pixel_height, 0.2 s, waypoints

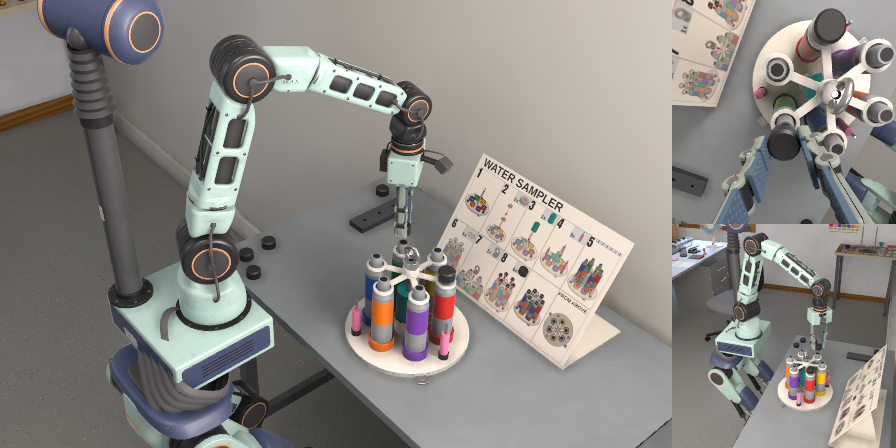R 138 1023 1395, 0 100 1, -24 1 -97, 34. Base. Camera 1264, 0 59 81, 100 0 0

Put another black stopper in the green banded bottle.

R404227228499500500466 B500500500
